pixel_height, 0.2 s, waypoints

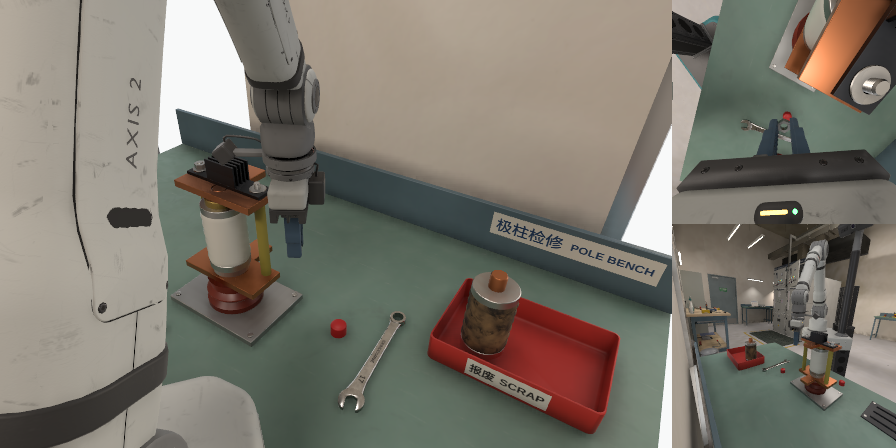R -58 404 542, 0 100 0, 3 0 100, 16. Base. Camera 594, 0 56 83, 100 0 0

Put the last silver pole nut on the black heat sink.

R288220223500456501484
